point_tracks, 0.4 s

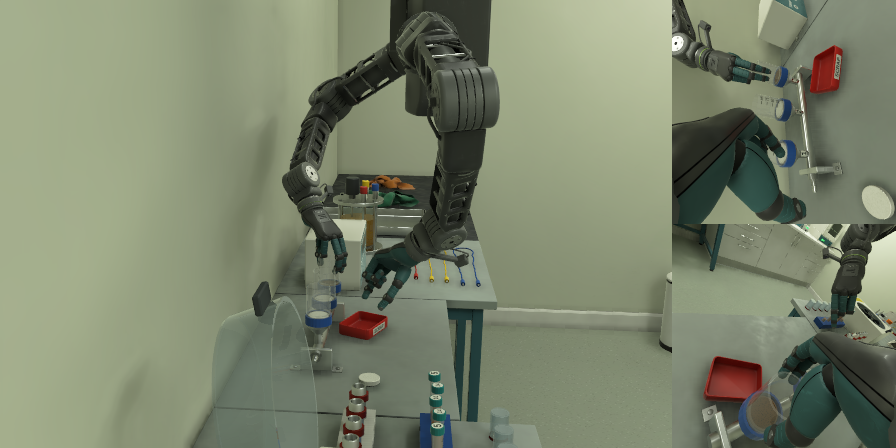R -16 99 1899, 0 97 25, 55 20 -81, 59, tips 13 10 124, 24 83 125, 6 84 125, -10 42 57. L 81 156 1624, -52 85 -4, 41 22 -88, 38, tips 15 -11 125, 15 -83 126, 6 -44 74, -10 -40 66. Base. Camera 718, 1 -97 -24
0: (328.3, 215.9, 1.869)
1: (320.0, 259.5, 1.931)
2: (337.5, 267.4, 1.867)
3: (0.013, 0.010, 0.124)
4: (0.024, 0.083, 0.125)
5: (0.006, 0.084, 0.125)
6: (-0.010, 0.042, 0.057)
10: (403.3, 248.7, 1.628)
11: (380.0, 301.7, 1.599)
12: (367.4, 293.4, 1.649)
13: (0.015, -0.011, 0.125)
14: (0.015, -0.083, 0.126)
15: (0.006, -0.044, 0.074)
16: (-0.010, -0.040, 0.066)
base: (0.000, 0.000, 0.000)

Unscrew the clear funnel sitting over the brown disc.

0: (328.8, 215.7, 1.869)
1: (330.2, 258.7, 1.936)
2: (327.7, 268.0, 1.861)
3: (0.015, 0.010, 0.124)
5: (0.006, 0.083, 0.125)
6: (-0.010, 0.040, 0.065)
10: (403.4, 248.6, 1.629)
11: (380.0, 301.6, 1.599)
12: (367.4, 293.3, 1.650)
13: (0.015, -0.010, 0.125)
15: (0.006, -0.044, 0.075)
